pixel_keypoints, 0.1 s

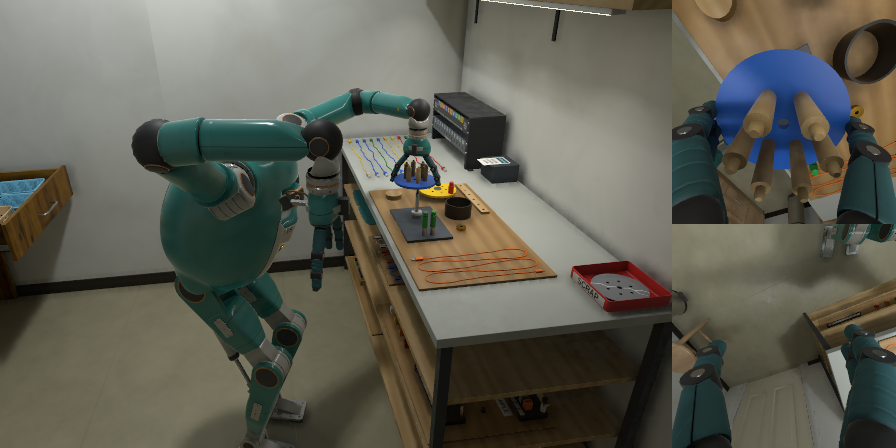R -19 70 955, 2 89 45, 21 -44 87, 126, tips 0 -75 146, 12 74 147, -12 74 147. L 267 -150 1699, 3 89 45, 93 15 -35, 126, tips 0 76 145, 12 -76 145, -12 -76 145. Base. Camera 785, -2 -89 -45

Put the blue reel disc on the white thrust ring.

R487467500480585500497526500 L582387493600442493561435492t500480506i500516505m500516505 B500500500
